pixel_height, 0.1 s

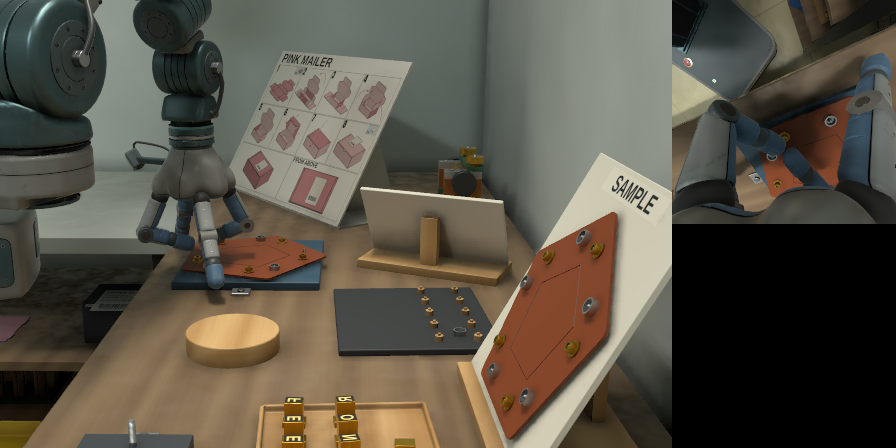R -189 339 1088, 0 100 1, 94 0 35, 4, tips 0 -11 123, 119 0 143, 0 12 123, -120 0 142. Base. Camera 358, 0 26 97, 100 0 0

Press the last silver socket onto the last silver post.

R208248039500494500505t500497503i504500497m500503503r497500497 B500500500
